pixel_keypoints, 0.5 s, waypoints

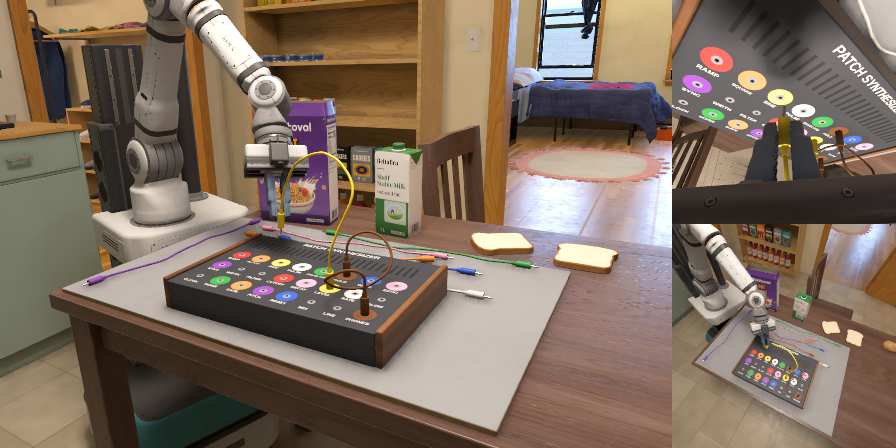R -98 -21 924, 11 95 -29, 96 -2 29, 11. Base. Camera 392, -3 -95 -30

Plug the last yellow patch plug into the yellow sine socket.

R433422492436513481447512477 B500500500
